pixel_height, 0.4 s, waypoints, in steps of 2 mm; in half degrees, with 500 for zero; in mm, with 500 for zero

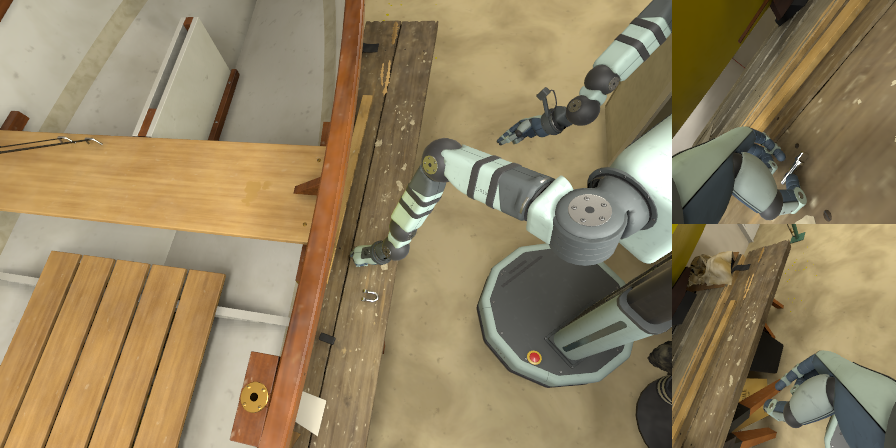R 250 1030 657, -88 34 -32, 3 72 69, 7, tips 13 25 105, 13 53 106, 5 37 62, -8 34 55. L -144 1219 408, -1 100 -1, 98 1 -18, 12, tips 14 -22 90, 14 -57 91, 5 -37 62, -9 -34 55. Camera 1917, -18 90 40, 98 19 0

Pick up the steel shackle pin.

R501140443500500500501t500500500i500501500m500500500r499500500 L368259349500500500494t500495500i500505500m500500499r500500500
